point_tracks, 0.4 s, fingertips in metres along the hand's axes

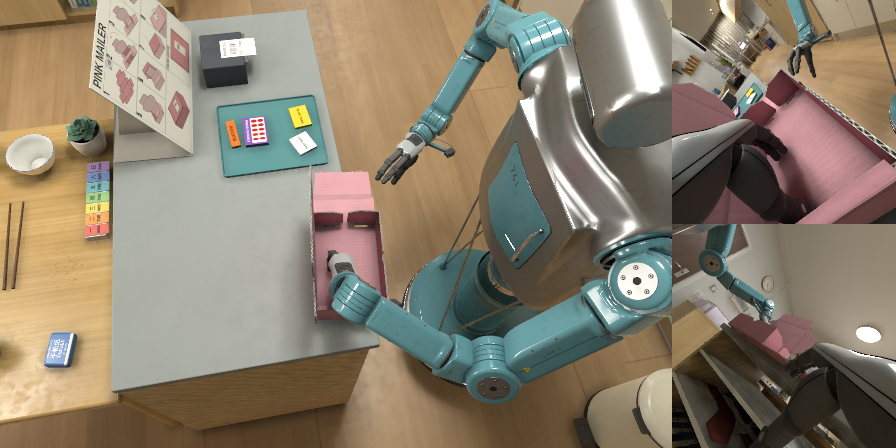R 139 -116 1356, -56 80 23, -35 3 -94, 96, tips 15 -12 123, 21 105 124, 4 106 125. L 5 132 1132, -16 47 87, 15 88 -45, 70, tips 15 -5 124, 21 -89 125, 4 -89 125. Base. Camera 1907, 4 -45 -89
0: (415.5, 140.2, 1.328)
1: (393.6, 179.7, 1.410)
2: (382.3, 177.3, 1.302)
3 thumb: (0.015, -0.012, 0.123)
4 index: (0.021, 0.105, 0.124)
5 middle: (0.004, 0.106, 0.125)
10: (347.0, 261.4, 1.027)
11: (340.4, 303.5, 1.111)
12: (334.3, 264.9, 1.152)
13 thumb: (0.015, -0.005, 0.124)
14 index: (0.021, -0.089, 0.125)
15 middle: (0.004, -0.089, 0.125)
base: (0.000, 0.000, 0.000)

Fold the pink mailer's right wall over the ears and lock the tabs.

0: (397.5, 141.8, 1.302)
1: (376.6, 182.3, 1.384)
2: (364.5, 180.5, 1.274)
3 thumb: (0.015, -0.012, 0.124)
4 index: (0.021, 0.106, 0.124)
10: (346.4, 262.0, 1.040)
11: (340.7, 306.1, 1.120)
12: (334.2, 266.8, 1.165)
13 thumb: (0.016, -0.005, 0.124)
14 index: (0.022, -0.097, 0.125)
15 middle: (0.004, -0.090, 0.125)
